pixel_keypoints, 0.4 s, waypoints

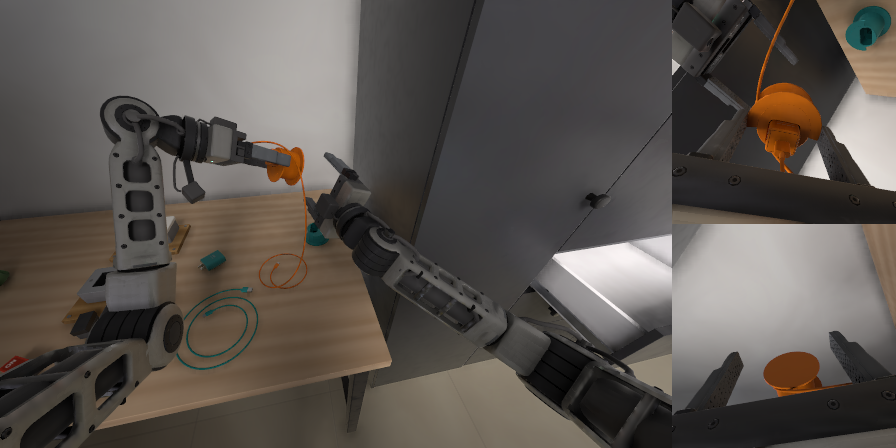R -35 -91 495, -47 -64 61, -44 77 47, 98. L -124 -123 460, 76 6 65, -64 -14 76, 78. Base. Head 0 39. Camera 629, 0 -78 -62

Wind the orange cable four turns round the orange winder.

R485462508472376509451448506 L369380500428407492447403508 B500500500 E501500
